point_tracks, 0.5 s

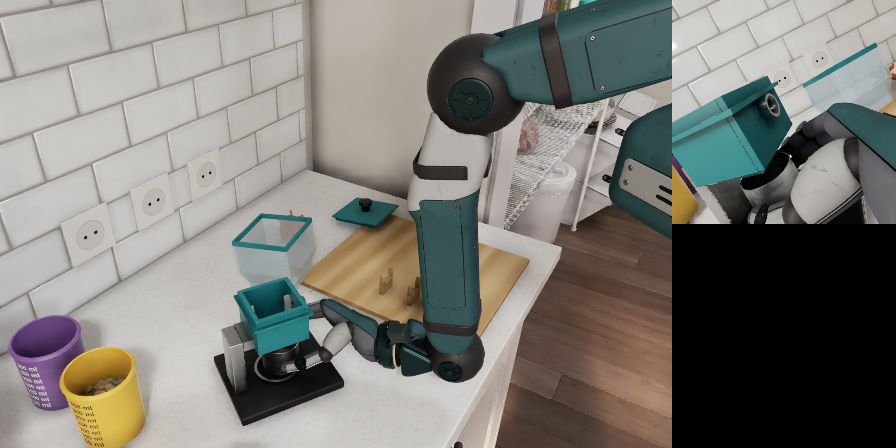R -74 171 799, -91 40 -9, -34 -61 72, 47, tips 16 12 124, 21 75 125, 4 72 125. Base. Camera 613, 0 -85 -52
0: (359.8, 309.8, 0.810)
1: (288.7, 363.5, 0.775)
2: (275.9, 327.0, 0.823)
3: (0.016, 0.012, 0.124)
4: (0.021, 0.075, 0.125)
5: (0.004, 0.072, 0.125)
base: (0.000, 0.000, 0.000)

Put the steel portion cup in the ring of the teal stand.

0: (355.3, 315.2, 0.813)
1: (285.1, 370.8, 0.775)
2: (271.3, 331.5, 0.827)
3: (0.015, 0.008, 0.125)
4: (0.021, 0.078, 0.125)
5: (0.004, 0.076, 0.126)
